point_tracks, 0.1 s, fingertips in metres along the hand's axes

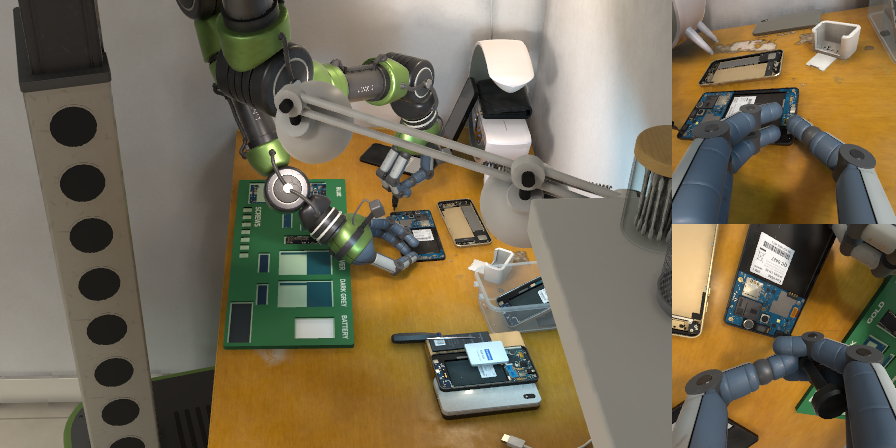R 114 -51 1799, -23 86 46, -78 12 -61, 0, tips 0 3 125, 12 0 129, -12 4 128. L 119 45 1707, 82 19 54, 21 79 -58, 4, tips 0 11 146, 12 -10 147, -12 -10 146. Base. Camera 1054, 0 -81 -58
0: (418.6, 131.8, 1.744)
1: (404.7, 193.0, 1.805)
2: (396.2, 194.2, 1.793)
3 thumb: (0.000, 0.003, 0.125)
4 index: (0.012, 0.000, 0.129)
5 middle: (-0.012, 0.004, 0.128)
10: (348.3, 237.0, 1.642)
11: (408.8, 255.8, 1.700)
12: (405.2, 244.1, 1.714)
13 thumb: (0.000, 0.011, 0.146)
14 index: (0.012, -0.010, 0.147)
15 middle: (-0.012, -0.010, 0.146)
base: (0.000, 0.000, 0.000)

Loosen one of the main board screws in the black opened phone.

0: (418.7, 129.9, 1.740)
1: (404.8, 191.2, 1.802)
2: (396.3, 192.4, 1.790)
3 thumb: (0.000, 0.017, 0.112)
4 index: (0.012, -0.015, 0.119)
5 middle: (-0.012, -0.007, 0.121)
10: (348.1, 237.1, 1.643)
11: (408.5, 255.7, 1.701)
12: (405.1, 244.7, 1.715)
13 thumb: (0.000, 0.011, 0.145)
15 middle: (-0.012, -0.008, 0.145)
